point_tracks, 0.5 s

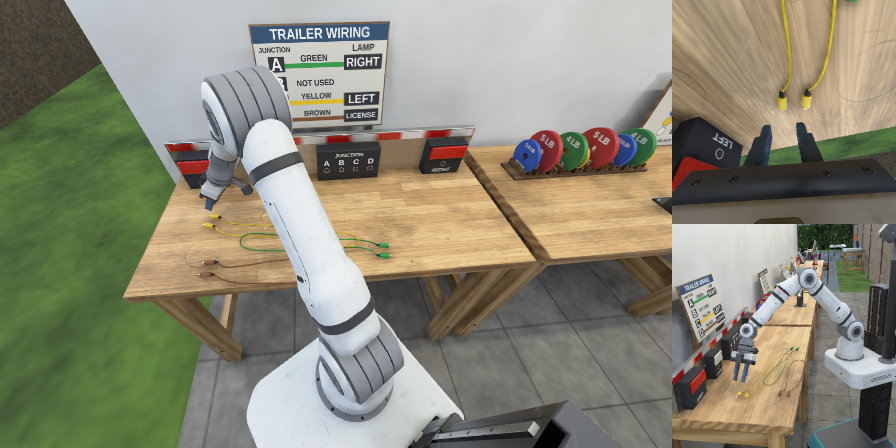R -401 -70 828, -50 51 70, -16 74 -65, 32. Base. Head -37 49. Camera 656, 0 -66 -75
0: (217.7, 178.1, 0.744)
1: (214.9, 196.0, 0.845)
2: (207.2, 207.0, 0.812)
base: (0.000, 0.000, 0.000)
head: (-0.638, 0.850)

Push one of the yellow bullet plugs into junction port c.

0: (220.6, 191.4, 0.785)
1: (217.6, 207.0, 0.886)
2: (210.5, 217.8, 0.853)
